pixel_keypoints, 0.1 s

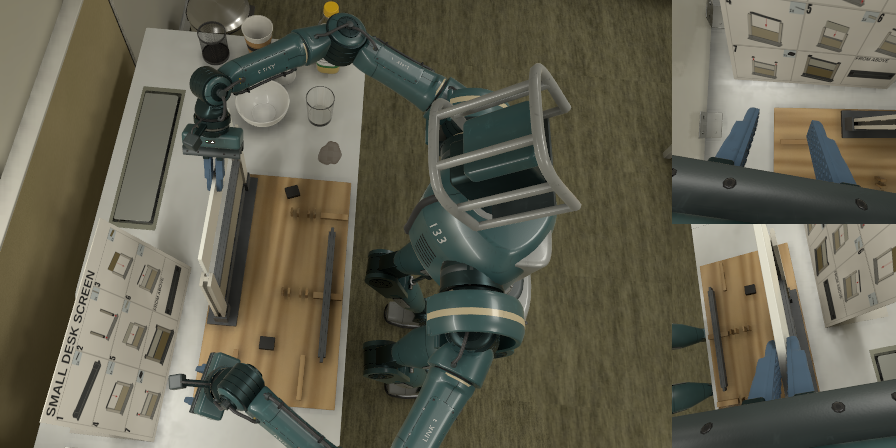R -246 -81 1215, -7 83 55, -100 -8 0, 8. L -269 312 1153, -54 21 81, 27 -88 40, 50. Base. Camera 1443, 4 -41 -91

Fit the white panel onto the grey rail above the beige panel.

R377362502384443502374441502 L385740500
